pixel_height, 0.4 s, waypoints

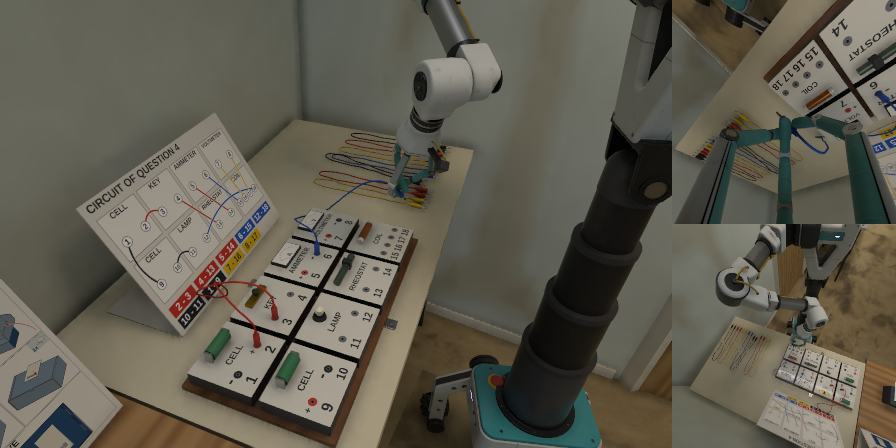R 141 542 857, -11 92 38, -99 -14 6, 17, tips 0 3 196, 18 8 197, 18 -9 178. Base. Camera 711, 0 60 80, 100 0 0

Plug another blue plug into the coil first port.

R392206152521519532485t500508497i482491494m499499500 B500500500
